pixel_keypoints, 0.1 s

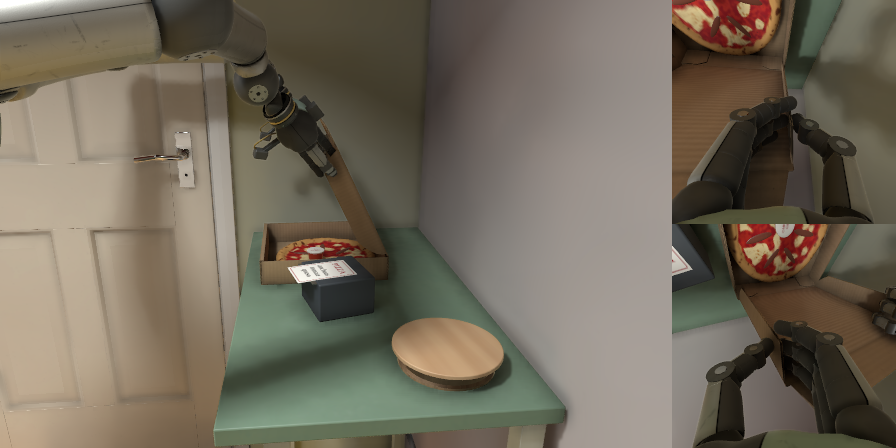R -18 -121 991, 50 51 70, -36 -61 71, 1, tips 0 -20 144, 23 -2 144, 0 -2 144, -23 -2 144. L -37 -182 1216, 60 71 37, -15 -36 92, 0, tips 0 15 145, 23 5 144, 0 -1 144, -23 -13 144. Base. Camera 440, 0 -95 -30

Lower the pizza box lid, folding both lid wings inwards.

R445367506482422508479417504t500510497i500501500m500495497r500500500 L446343499479396498480398498t500488495i500500500m500502499r500497501 B500500500
